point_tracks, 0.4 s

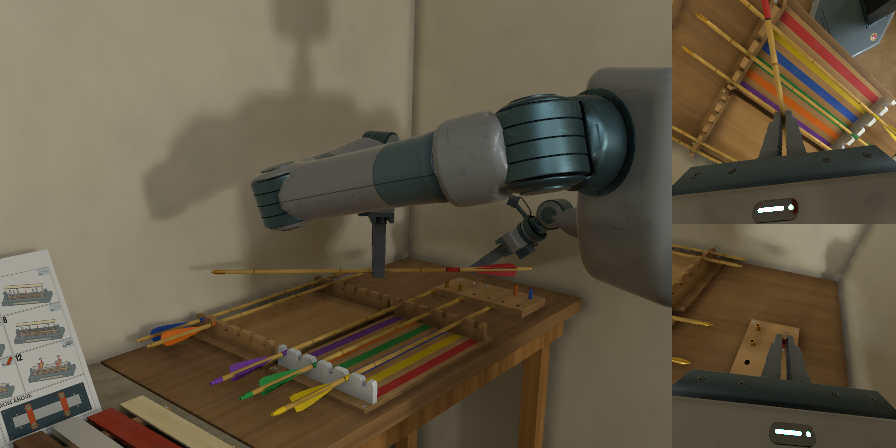R 365 114 1796, -60 53 60, 62 -17 77, 8. L 89 100 1461, 0 97 23, 5 23 -97, 7. Base. Camera 581, 0 -97 -23
0: (510.7, 243.0, 1.724)
1: (473.3, 268.1, 1.785)
2: (478.3, 265.7, 1.807)
10: (378.1, 214.6, 1.434)
11: (377.9, 272.1, 1.448)
12: (376.5, 268.3, 1.474)
base: (0.000, 0.000, 0.000)

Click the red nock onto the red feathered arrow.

0: (537.8, 239.7, 1.644)
1: (495.7, 258.9, 1.716)
2: (500.9, 261.3, 1.727)
10: (378.2, 214.4, 1.434)
11: (377.8, 271.4, 1.451)
12: (376.7, 268.5, 1.471)
